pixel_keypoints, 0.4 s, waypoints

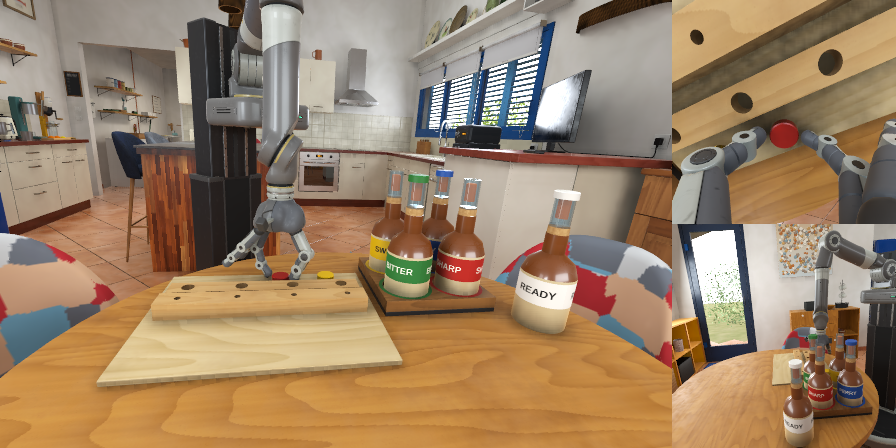R -131 110 763, -5 96 27, -95 -12 28, 46, tips 0 -36 176, 30 125 157, 0 33 178, -30 124 157. Camera 348, 5 -96 -26

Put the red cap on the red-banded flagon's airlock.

R444496500452570504437566496t500507500i500500500m500492500r500500499
